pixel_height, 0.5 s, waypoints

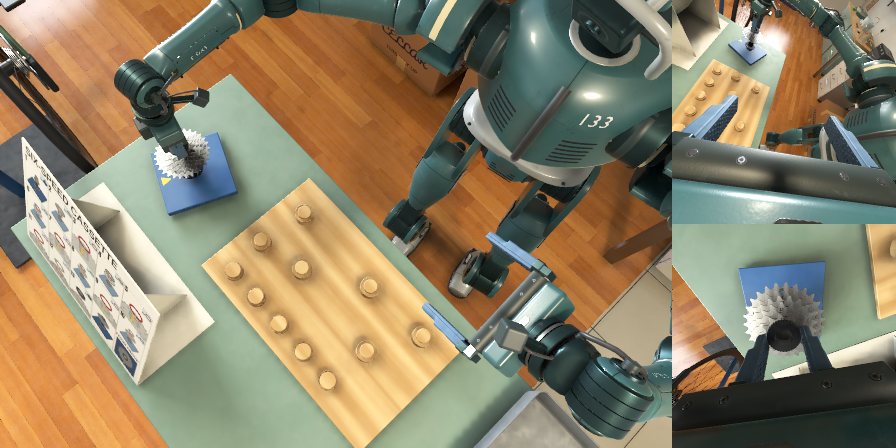R -308 929 489, 0 100 1, 49 1 -87, 41. L 174 635 147, -49 53 70, 66 -30 69, 110. Base. Camera 1084, 2 95 32, 100 -2 0

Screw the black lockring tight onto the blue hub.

R175142155500602501488 L464276449 B500500500
